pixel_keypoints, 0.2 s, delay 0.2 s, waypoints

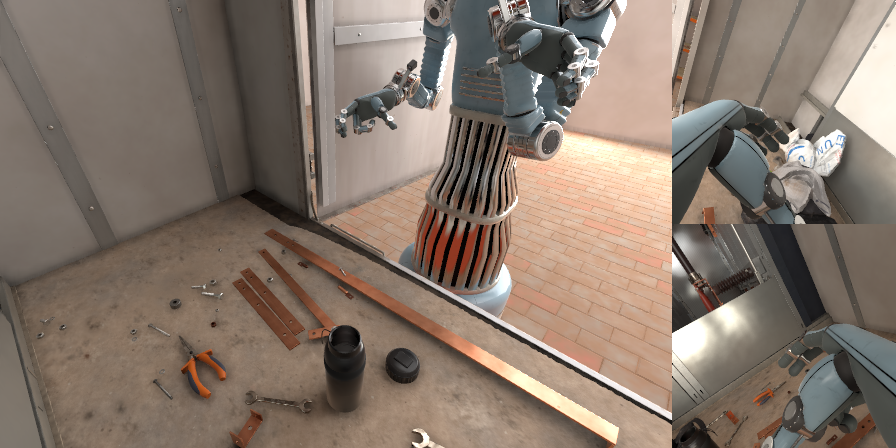R 85 -255 872, 18 85 -50, -98 14 -12, 108, tips 16 23 127, 26 155 127, 7 155 127, -10 64 74, -21 61 70. L 295 -234 523, -75 65 -15, -55 -46 70, 108, tips 16 -23 126, 25 -155 127, 7 -155 127, -11 -156 122, -28 -156 103. Camera 668, -1 -83 -56

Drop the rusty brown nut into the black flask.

R520309494550351493508358495t500512500i500487500m500487500r500499497l501500493 L732215489650270487724289491t500495500i500505500m500505500r500505500l500503502
